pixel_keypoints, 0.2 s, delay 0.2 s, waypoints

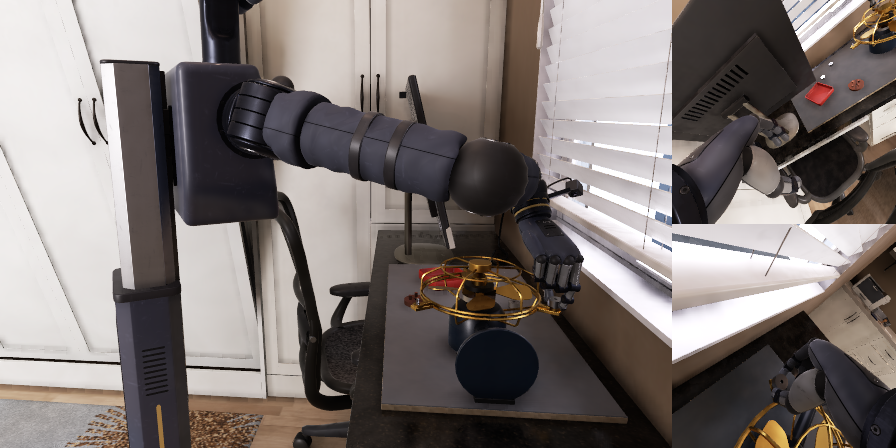R 370 125 797, 2 97 23, 21 22 -95, 10, tips 15 29 124, 15 64 125, 7 45 63, -10 43 56, -22 42 51. L -47 -185 1353, 2 97 23, -100 0 8, 56, tips 15 -11 125, 24 -82 125, 6 -82 125, -10 -40 66, -22 -39 59. Base. Camera 454, -2 -97 -23

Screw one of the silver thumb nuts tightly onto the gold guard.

R725506500707604501728614499t501494500i500506500m500500502r500499501l500499501 L482338500468402500498402500t500500500i500500500m500499500r500499499l500500500 B500500500
